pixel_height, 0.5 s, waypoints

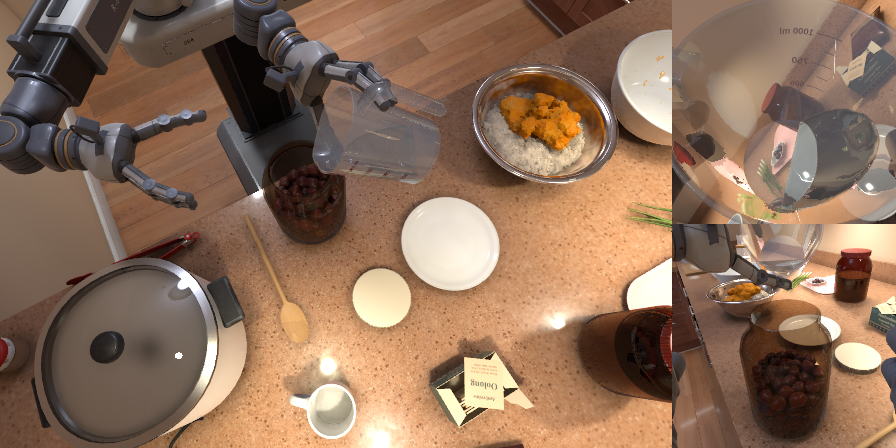R -241 491 283, 98 18 1, 1 -1 -100, 126, tips 0 -75 146, 12 74 147, -12 74 147. L 23 446 300, 66 13 -74, -42 88 -22, 114, tips 0 77 144, 12 -56 150, -12 -53 147. Camera 749, -3 94 33, 100 3 0

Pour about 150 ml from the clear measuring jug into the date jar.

R190156258t500500500i500500500m500500500 L353124311499500484485t500476507i500514501m500530498
